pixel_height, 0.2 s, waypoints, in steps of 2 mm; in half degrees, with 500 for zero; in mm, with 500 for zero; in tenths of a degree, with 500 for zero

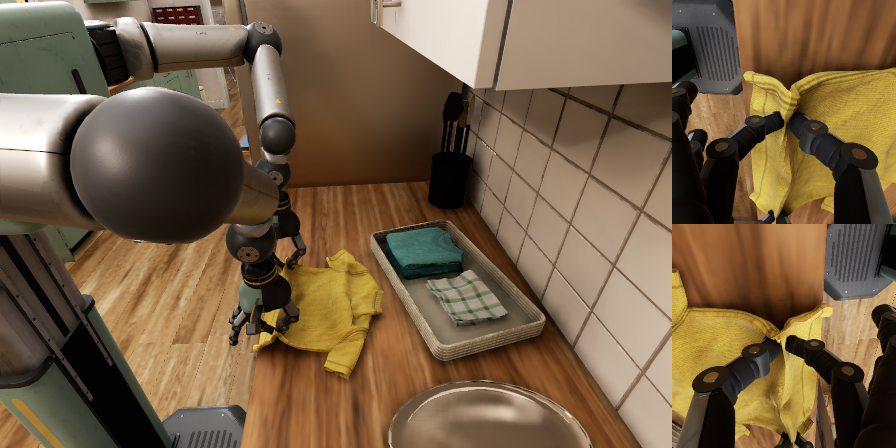R -144 555 480, 1 100 10, -100 1 -1, 1, tips 0 -11 145, 23 78 145, 0 7 147, -23 89 140. L -147 556 679, 1 100 -9, 100 -1 0, 0, tips 0 12 145, 23 -77 145, 0 -6 147, -23 -77 145. Base. Camera 1524, -2 55 84, 100 4 0

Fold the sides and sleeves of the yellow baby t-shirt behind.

R275314503501500497499t500513494i500500500m500479489r500500500 L285251503499500497499t500486494i500500500m500520489r500500500 B500500500
